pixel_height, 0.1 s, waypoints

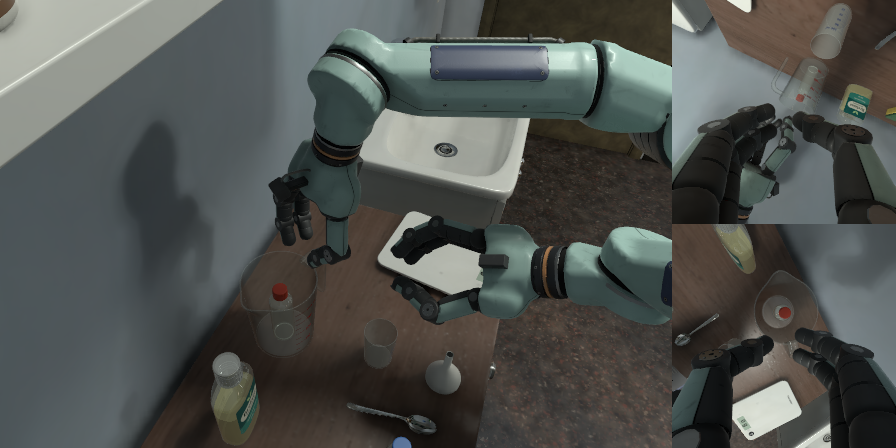R -36 559 521, -22 98 4, -55 -16 82, 26, tips 0 -25 176, 15 23 178, -15 23 178. L 106 548 465, -76 49 43, -19 47 -86, 20, tips 0 22 177, 15 -21 178, -15 -21 178. Camera 774, 1 71 71, 100 -1 0

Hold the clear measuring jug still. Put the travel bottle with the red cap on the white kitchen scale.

R289252206494528505501t500500500i500500500m500500500 L383260196475516520499t500500500i500500500m500500500
